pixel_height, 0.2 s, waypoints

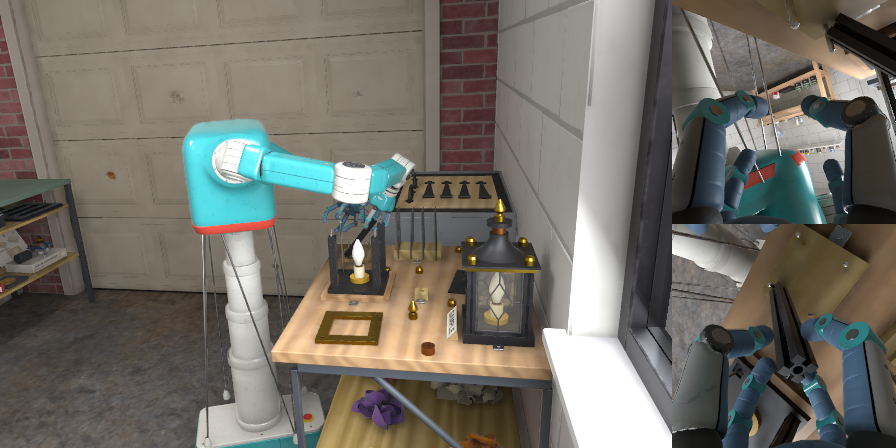R 75 510 1610, -46 86 23, 77 51 -37, 27, tips 0 -20 123, 26 0 123, 0 20 123, -19 0 123. L -27 544 1719, -51 56 -65, 86 38 -35, 58, tips 0 27 123, 25 0 122, 0 -44 123, -61 0 123. Base. Camera 645, -2 30 95, 100 6 0

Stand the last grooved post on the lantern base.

R369223135500497500497t500504500i500500500m500501500r506500500 L336224101500500500501t500500500i500500500m500499500r500500500 B500500500
